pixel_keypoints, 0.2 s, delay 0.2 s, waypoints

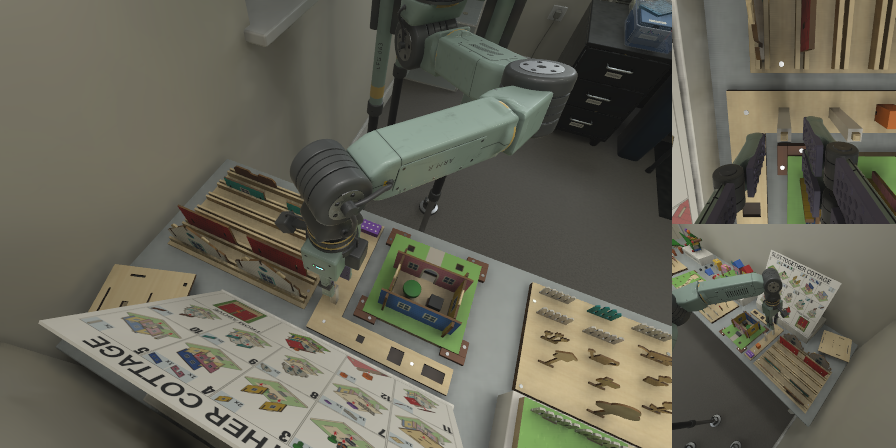R -4 92 555, 1 55 83, 43 -75 49, 28. Base. Camera 621, -1 -55 -83

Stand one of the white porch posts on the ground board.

R497539542490606536503571534 B500500500
